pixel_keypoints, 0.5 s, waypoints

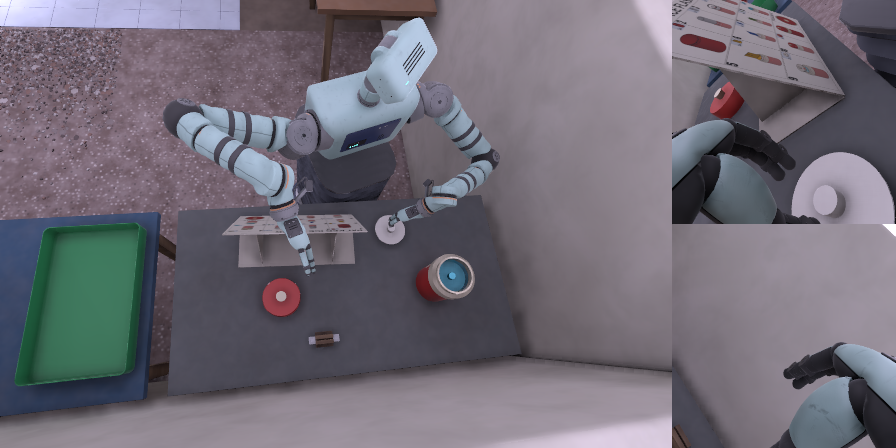R -78 75 793, 4 60 80, 40 72 -57, 81, tips 13 -10 103, 18 89 104, 3 90 105. L 227 -12 1165, -10 32 94, 93 -31 20, 42, tips 12 -12 105, 20 -67 105, 6 -67 106. Base. Camera 1172, 10 -32 -94

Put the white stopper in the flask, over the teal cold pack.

R461501500 L562489557561501551546509552t500500500i500500500m500500500 B500500500
